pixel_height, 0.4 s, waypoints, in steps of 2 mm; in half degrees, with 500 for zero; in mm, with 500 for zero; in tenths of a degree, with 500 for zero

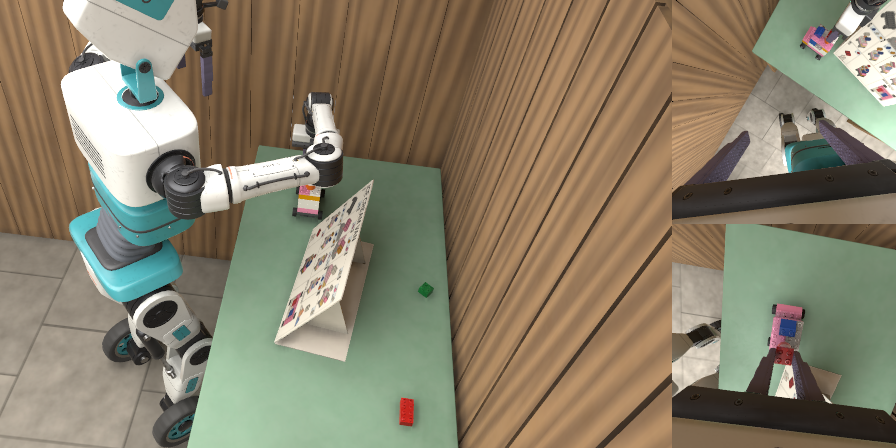R 67 1275 1359, 0 100 0, 100 0 -6, 31. L -266 986 1386, 0 100 0, 61 0 -79, 128. Base. Camera 2182, 8 74 67, 99 -11 0

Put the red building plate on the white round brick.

R311174452500500500514 L193076598 B500500500
